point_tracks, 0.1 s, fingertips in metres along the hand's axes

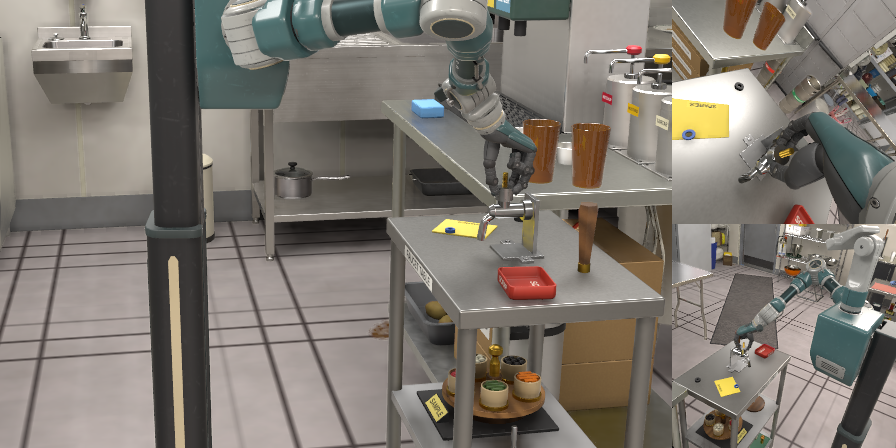R 311 -68 1991, -1 96 28, 87 -13 48, 24, tips 17 27 124, 24 67 125, 5 65 125, -10 43 56, -22 42 51. Base. Camera 652, 1 -96 -30
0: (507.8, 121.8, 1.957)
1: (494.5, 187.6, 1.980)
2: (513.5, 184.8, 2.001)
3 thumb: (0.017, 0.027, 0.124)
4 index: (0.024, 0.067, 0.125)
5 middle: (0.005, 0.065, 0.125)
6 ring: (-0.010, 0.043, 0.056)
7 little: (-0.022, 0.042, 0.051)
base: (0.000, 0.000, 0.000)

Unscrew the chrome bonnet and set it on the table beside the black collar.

0: (507.9, 122.1, 1.956)
1: (498.5, 187.6, 1.983)
2: (509.8, 185.2, 2.000)
3 thumb: (0.016, 0.040, 0.121)
4 index: (0.023, 0.062, 0.124)
5 middle: (0.005, 0.060, 0.123)
7 little: (-0.021, 0.041, 0.052)
